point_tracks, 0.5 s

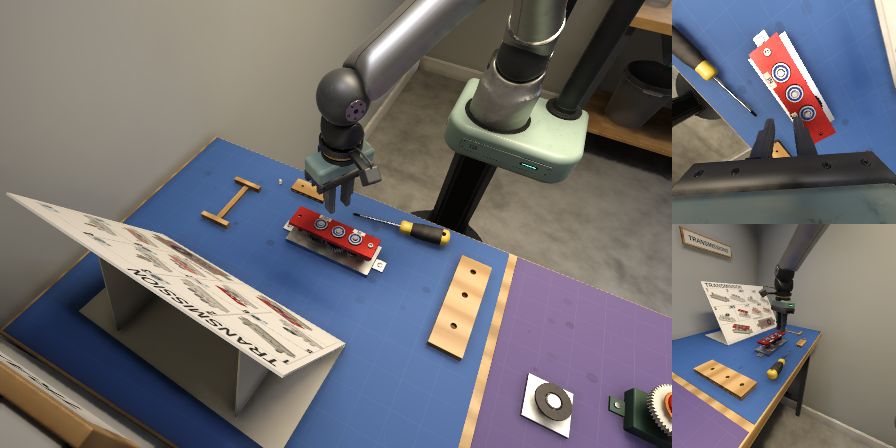R 3 -41 714, -3 62 79, -83 43 -37, 24. Camera 1496, 5 -61 -79
0: (339.4, 152.1, 0.620)
1: (346.4, 196.4, 0.723)
2: (326.9, 206.1, 0.706)

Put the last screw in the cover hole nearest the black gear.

0: (294.2, 131.4, 0.689)
1: (308.8, 175.8, 0.789)
2: (288.2, 181.0, 0.779)
